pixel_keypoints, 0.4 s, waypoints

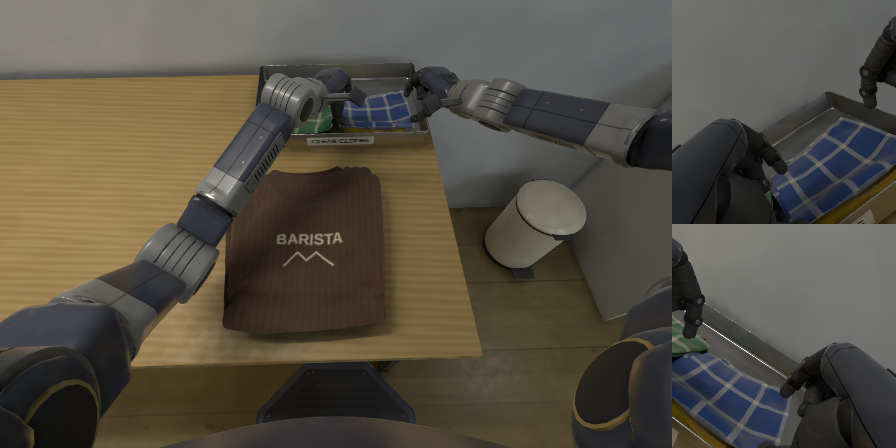R 168 -265 735, -30 16 94, -20 -97 10, 28, tips 15 17 124, 15 77 125, 7 43 75, -10 40 66, -21 39 59. L 25 -257 733, 33 23 92, -17 97 -19, 28, tips 15 -17 124, 15 -77 125, 7 -44 74, -10 -40 66, -21 -39 60. Base. Head 0 60. Camera 1418, 0 -49 -87

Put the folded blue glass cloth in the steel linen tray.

R614265463581325471577299468t500500500i500500500m500500500r500500499l500500500 L486262464504333469509303470t500501501i500500500m500500500r500500500l500500500 B500500500 E500500
